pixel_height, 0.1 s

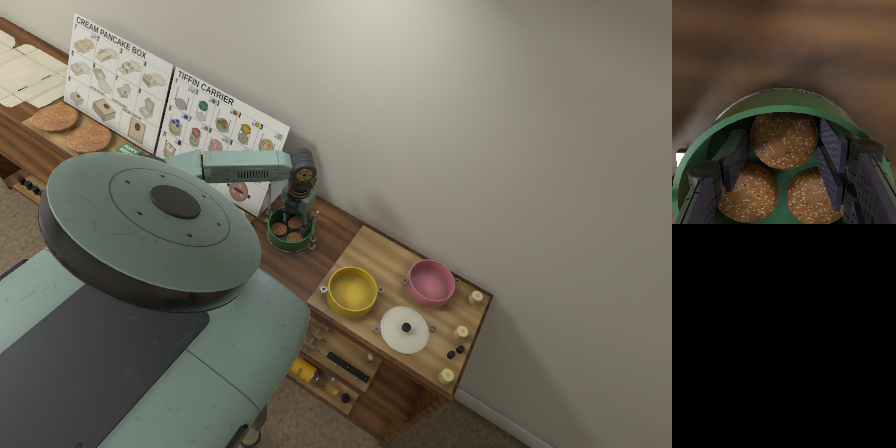R 25 1006 755, 0 100 0, 88 0 -48, 53. Base. Camera 1037, 12 79 60, 99 -15 0

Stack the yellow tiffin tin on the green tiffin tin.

R295220037 B500500500
